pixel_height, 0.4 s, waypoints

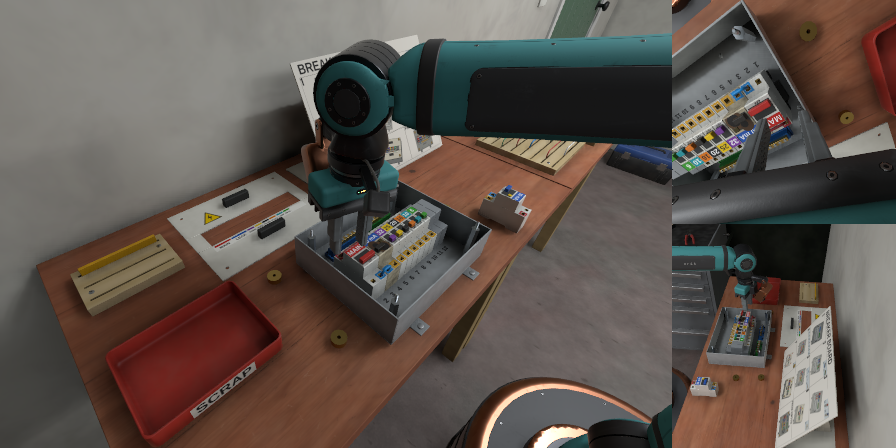R 30 350 365, -1 100 0, -90 -1 -45, 34. Base. Camera 460, 2 66 75, 100 -3 0

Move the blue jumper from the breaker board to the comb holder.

R389251097501465499500 B500500500
